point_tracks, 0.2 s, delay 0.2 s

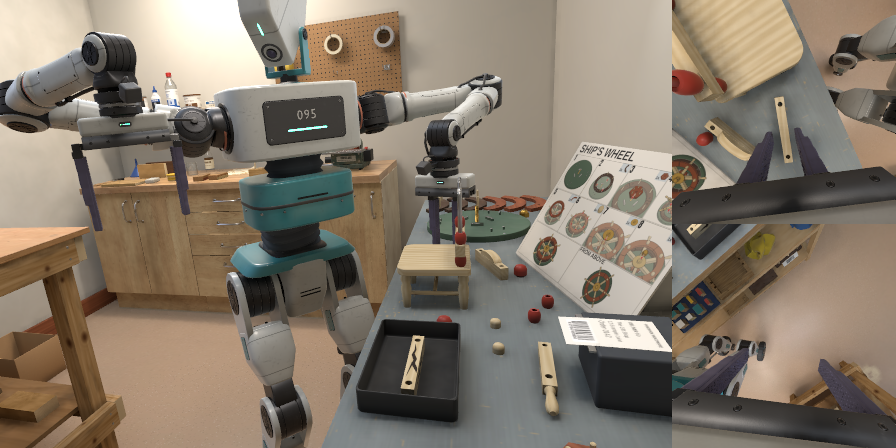R -330 -15 750, 9 96 25, -87 20 -44, 128. L 264 46 1051, 9 96 25, -81 -7 58, 39. Base. Camera 392, -9 -96 -25
0: (127.3, 143.1, 0.720)
1: (186.4, 206.1, 0.783)
2: (93.7, 222.5, 0.717)
10: (443.9, 193.0, 1.021)
11: (433.8, 240.9, 1.068)
12: (457.4, 243.4, 1.034)
base: (0.000, 0.000, 0.000)

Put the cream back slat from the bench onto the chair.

0: (127.2, 143.1, 0.720)
1: (186.3, 206.1, 0.783)
2: (93.6, 222.5, 0.717)
10: (444.1, 200.6, 1.026)
11: (434.1, 248.0, 1.073)
12: (457.6, 250.6, 1.039)
